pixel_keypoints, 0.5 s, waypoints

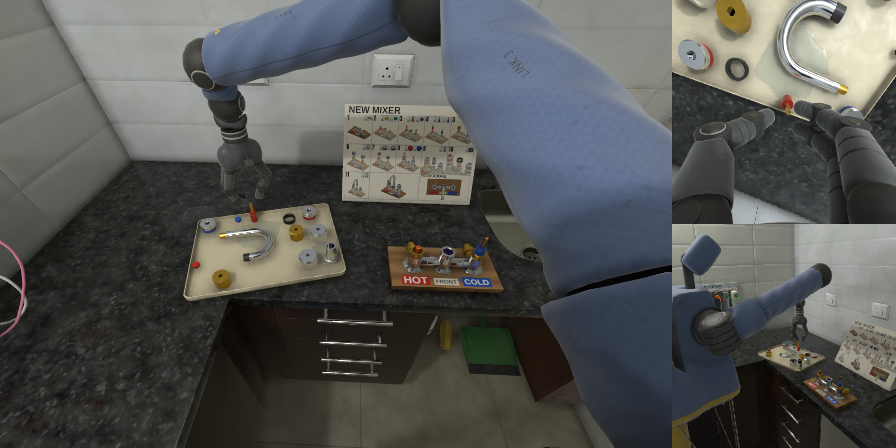R -246 -83 828, 0 72 70, -87 34 -35, 23, tips 0 -24 177, 15 22 178, -15 22 178. Base. Head -6 44. Camera 619, 0 -72 -70

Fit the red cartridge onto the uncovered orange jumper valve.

R409427548t500500501i500500500m500500499 B500500500 E501500
